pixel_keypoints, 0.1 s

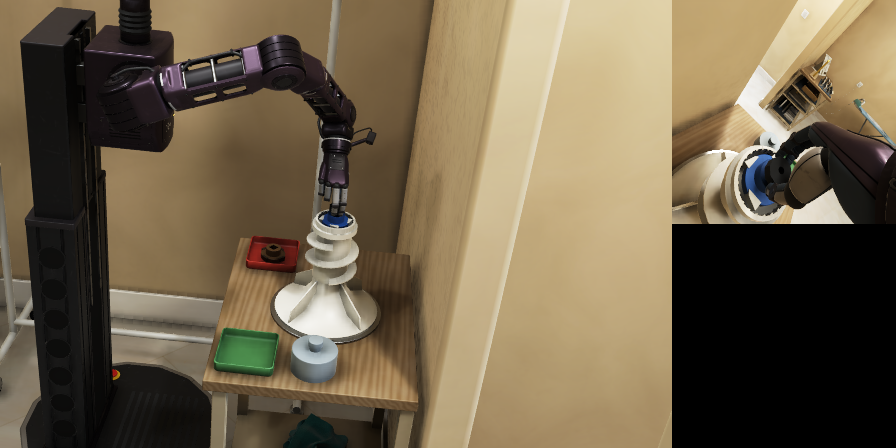R 2 -38 1938, -10 86 50, 2 50 -86, 28, tips 12 18 104, 20 59 105, 5 59 105, -8 35 50, -18 34 45. Base. Camera 1208, 10 -86 -50

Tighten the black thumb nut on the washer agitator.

R506399499496464499505482499t500498500i500503500m500503500r500500500l501500499
